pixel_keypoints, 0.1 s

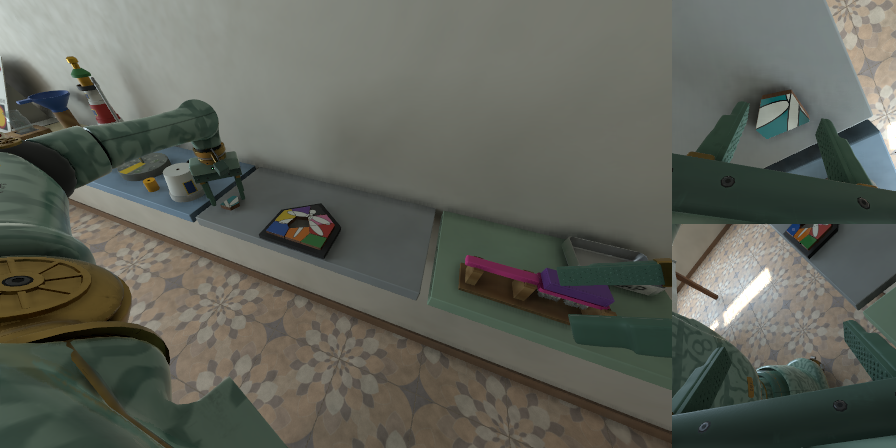R 231 69 229, -75 18 64, 62 -18 77, 110. L -302 -74 678, 0 73 68, -92 26 -28, 66. Camera 435, 0 -73 -68

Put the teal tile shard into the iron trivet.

R918613500 L378405508376468507408457507
